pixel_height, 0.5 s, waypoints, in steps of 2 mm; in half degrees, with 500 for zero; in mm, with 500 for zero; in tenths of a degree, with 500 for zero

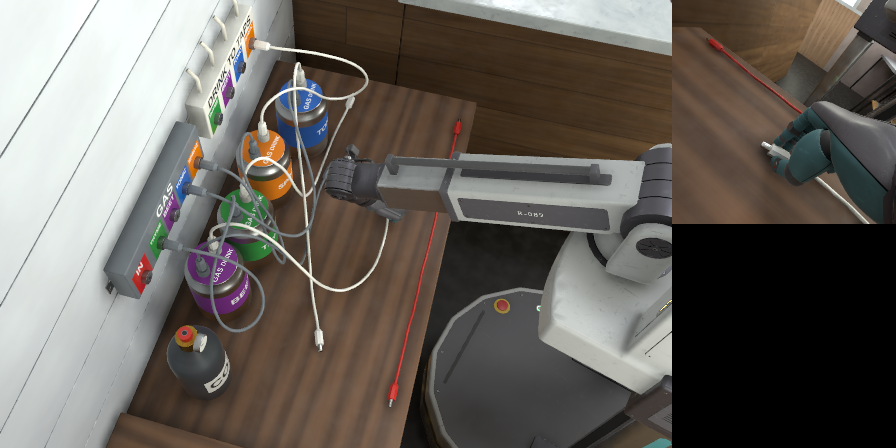R 126 1378 827, -2 97 23, 100 3 -7, 11, tips 15 33 122, 24 59 122, 7 59 122, -8 28 67, -17 30 58. Base. Camera 2155, 0 87 49, 100 0 0

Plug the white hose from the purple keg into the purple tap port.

R389194413499493509489t502515495i498491498m499493497r500500496l500501499
